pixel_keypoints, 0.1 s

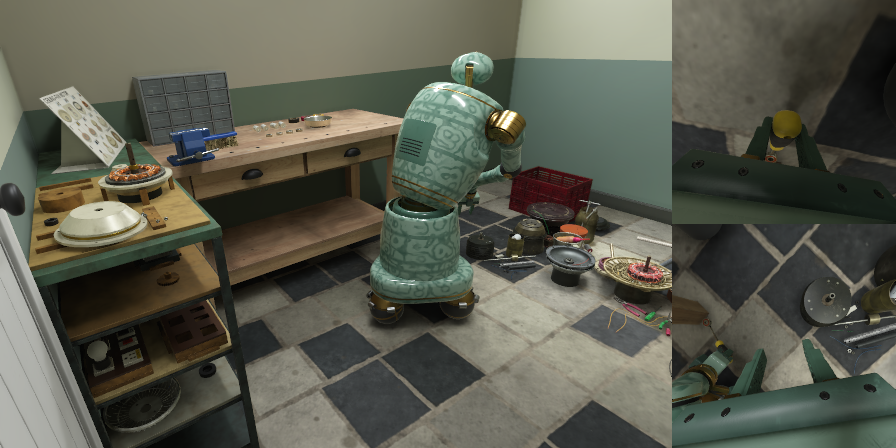R 705 -64 2255, 4 74 68, 100 -4 -1, 51. L 482 168 2340, -7 82 56, -83 26 -49, 32. Base. Camera 1237, -5 -91 -42

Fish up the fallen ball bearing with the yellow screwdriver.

L587517501581544503586540499 B500500500
